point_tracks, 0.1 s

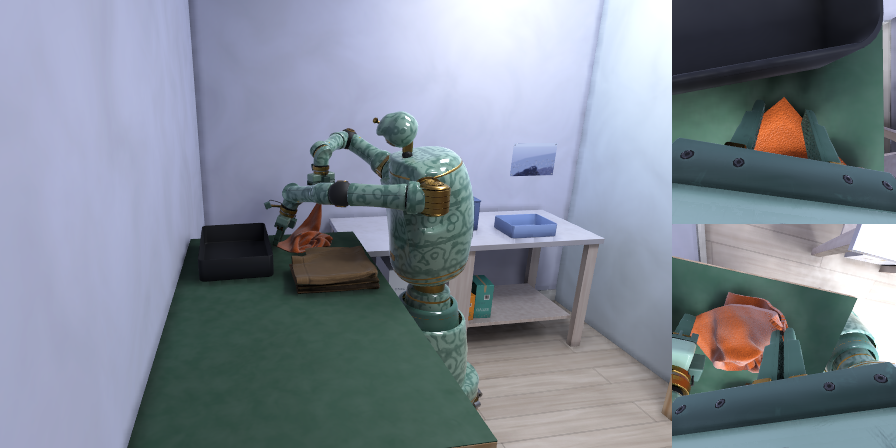R -62 -97 2020, 0 95 31, 81 -18 55, 3. L -237 67 1941, -34 87 34, 18 -30 94, 45. Base. Camera 677, 1 -95 -30
0: (320.1, 172.3, 1.983)
1: (318.0, 200.6, 2.013)
2: (322.5, 199.8, 2.026)
10: (285.8, 213.4, 1.899)
11: (279.0, 236.8, 1.971)
12: (274.4, 242.0, 1.910)
base: (0.000, 0.000, 0.000)

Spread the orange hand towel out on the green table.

0: (320.1, 172.2, 1.982)
1: (318.0, 200.5, 2.013)
2: (322.6, 199.7, 2.026)
10: (286.0, 214.0, 1.900)
11: (279.1, 237.4, 1.972)
12: (274.5, 242.7, 1.911)
